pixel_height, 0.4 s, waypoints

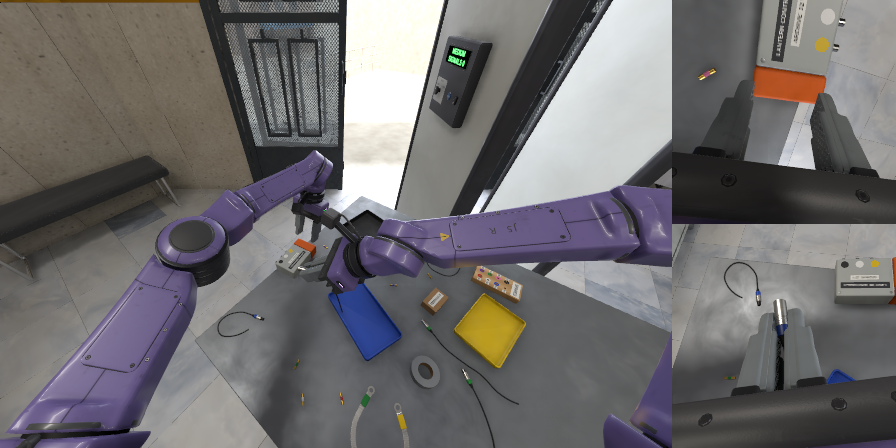R -54 396 264, -72 66 24, 32 1 95, 9. L -90 506 477, -17 97 -18, -86 -6 51, 47. Base. Head 0 44. Camera 591, 0 70 72, 100 0 0

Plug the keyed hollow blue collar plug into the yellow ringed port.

R309272197501500500492 L306233088501500500500
